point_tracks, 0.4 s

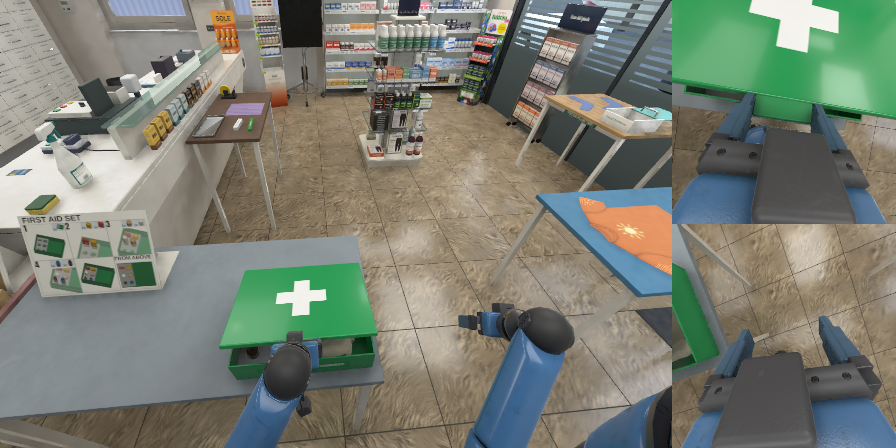R 371 249 678, 5 30 95, 100 6 -7, 94. L -90 299 662, -5 24 97, 100 -6 6, 80. Base. Camera 1649, 0 -73 -68
0: (509.9, 325.1, 0.563)
1: (459.4, 320.1, 0.682)
2: (506.4, 324.2, 0.674)
10: (293.4, 356.7, 0.546)
11: (318.8, 343.1, 0.665)
12: (277.8, 346.7, 0.659)
base: (0.000, 0.000, 0.000)

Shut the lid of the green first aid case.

0: (509.3, 324.7, 0.565)
1: (459.0, 319.8, 0.683)
2: (505.9, 323.9, 0.675)
10: (295.8, 366.8, 0.582)
11: (319.1, 357.6, 0.698)
12: (281.2, 361.0, 0.691)
